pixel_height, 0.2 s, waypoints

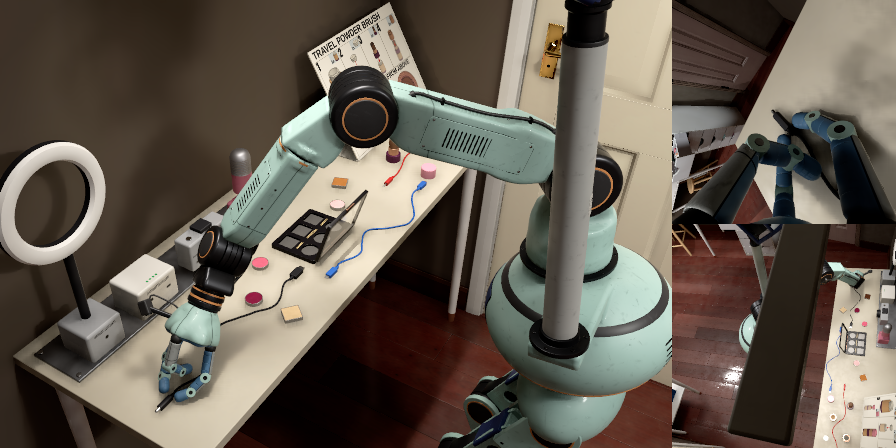R -283 935 779, -37 71 -60, 37 70 60, 29, tips 0 29 102, 17 10 147, -17 10 147. Base. Camera 1084, 0 60 80, 100 0 0

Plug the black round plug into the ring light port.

R169391143500500500499t500499499i500500500m500500500 B500500500
